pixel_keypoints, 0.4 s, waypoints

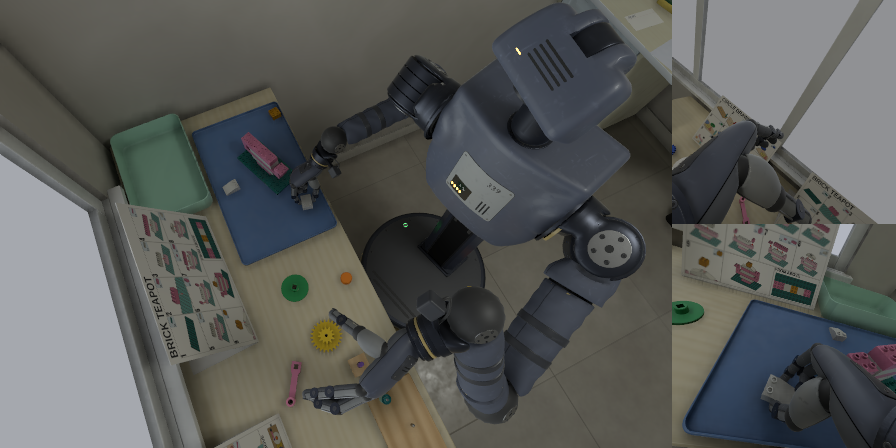R -91 -75 1236, 7 65 76, -98 19 -7, 14, tips 16 27 124, 16 68 125, 7 44 67, -10 40 60, -21 39 54. L -17 192 589, -83 -8 54, 29 -91 31, 96, tips 15 12 123, 21 -106 124, 4 -106 125, -13 -107 122, -28 -104 102. Base. Camera 1160, 0 -36 -93

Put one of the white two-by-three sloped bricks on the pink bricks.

R452390446464436450457439450t502514497i502486496m500500496r500501497l500501498 L562728500 B500500500
